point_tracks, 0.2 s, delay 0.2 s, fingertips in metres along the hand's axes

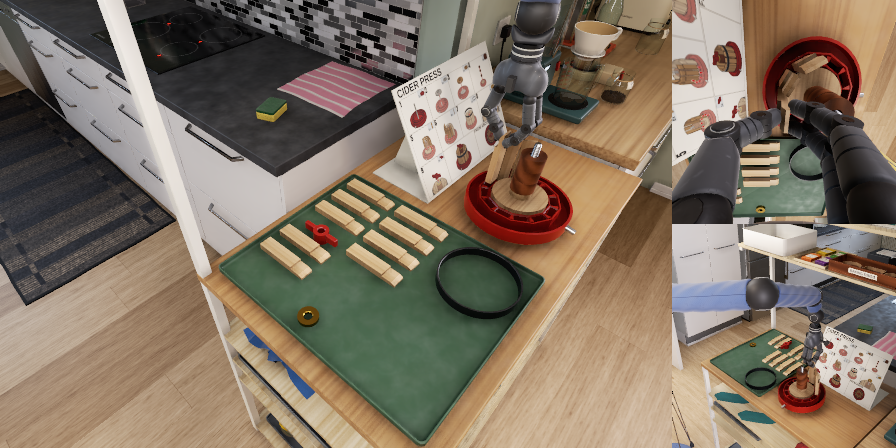R 391 -206 983, 4 73 68, 72 45 -53, 5, tips 0 -14 176, 15 14 178, -15 13 178. Base. Camera 736, -1 -72 -69
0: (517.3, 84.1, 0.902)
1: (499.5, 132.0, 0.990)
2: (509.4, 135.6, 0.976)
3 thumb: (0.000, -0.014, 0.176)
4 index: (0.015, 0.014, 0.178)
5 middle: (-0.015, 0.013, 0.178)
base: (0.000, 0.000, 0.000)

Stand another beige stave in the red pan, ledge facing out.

0: (515.1, 87.1, 0.907)
1: (498.5, 134.8, 0.994)
2: (506.5, 137.7, 0.983)
3 thumb: (0.000, 0.000, 0.170)
4 index: (0.015, 0.004, 0.173)
5 middle: (-0.015, 0.003, 0.173)
